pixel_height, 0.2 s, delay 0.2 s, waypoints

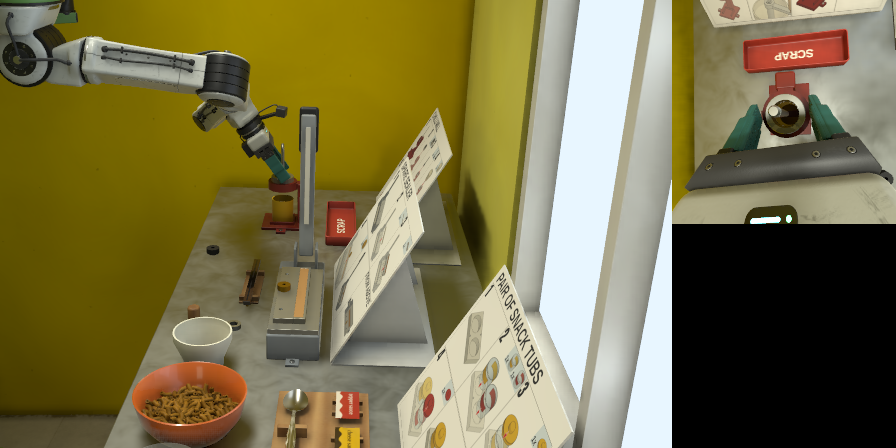R -116 651 1948, 56 83 5, 10 0 -100, 66. Base. Camera 790, 1 38 93, 100 -2 0

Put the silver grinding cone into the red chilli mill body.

R284132239500500500500 B500500500
